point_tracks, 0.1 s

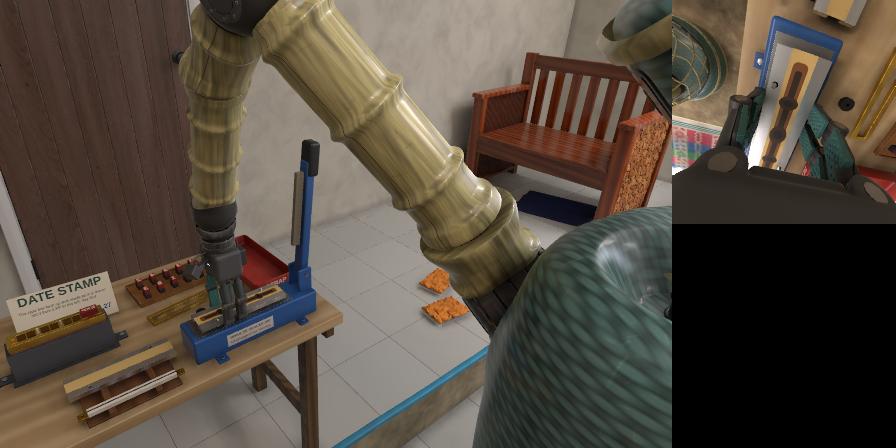R -231 175 989, 1 89 46, -61 -36 70, 55. Base. Camera 695, 0 -89 -46
0: (219.9, 257.0, 0.933)
1: (234.9, 313.8, 0.962)
2: (219.1, 296.5, 1.015)
base: (0.000, 0.000, 0.000)

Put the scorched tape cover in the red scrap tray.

0: (218.8, 242.9, 0.918)
1: (232.0, 300.0, 0.952)
2: (217.9, 284.1, 0.999)
